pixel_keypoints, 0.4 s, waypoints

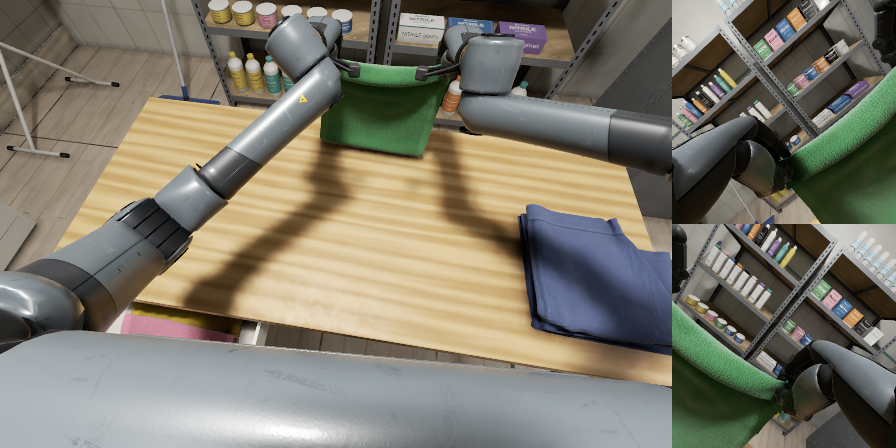R 222 -316 655, 5 9 99, 9 -99 9, 1, tips 19 44 120, 25 62 125, 6 61 124, -13 56 121. L -11 -343 676, 7 10 99, -20 98 -8, 4, tips 18 -42 121, 25 -62 125, 6 -63 125, -13 -56 121. Base. Head 5 62. Camera 1483, 0 -47 -88

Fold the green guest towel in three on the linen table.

R631191464610261471609250470t501518492i499484494m500491496r500500500 L489177465493249472495237471t502480491i499518493m500510495r500500500 B500500500 E499500
